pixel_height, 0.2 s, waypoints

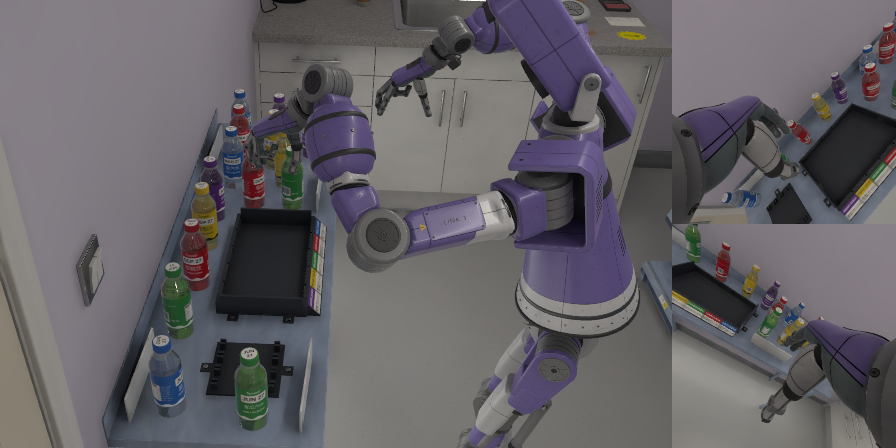R 189 815 1642, 0 100 0, -100 0 8, 96, tips 15 -12 123, 24 105 124, 6 106 125, -10 40 66. L -98 733 1236, -2 100 1, 94 2 -34, 51, tips 15 -14 124, 24 -78 126, 6 -81 125, -10 -40 66. Base. Camera 1082, 1 58 82, 100 -3 0

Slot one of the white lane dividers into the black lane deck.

R403110267500500500500t500500500i499500500m500500500r500500500 L279189312500496500482t500491500i500513500m500512500r500499500
